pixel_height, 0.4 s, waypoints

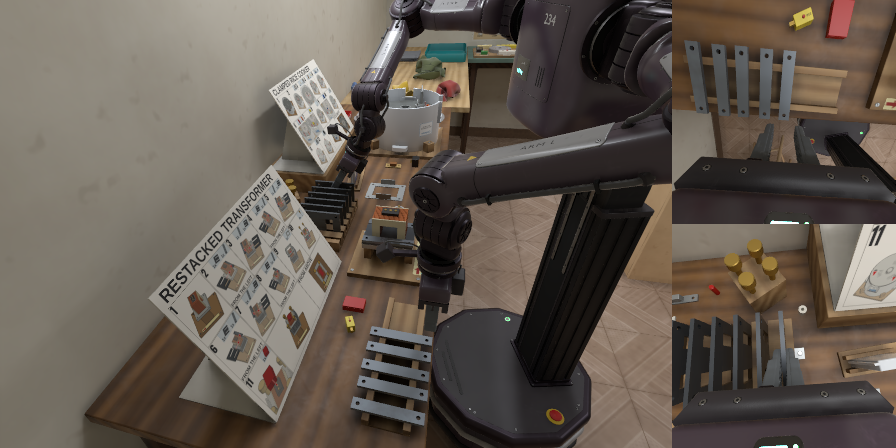R -30 543 992, -48 87 13, 26 0 96, 6. L 143 538 465, 0 100 0, 28 0 96, 28. Base. Camera 629, -3 57 82, 100 6 0

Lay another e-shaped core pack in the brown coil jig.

R343162147483500505494 L430316091501500500500 B500500500
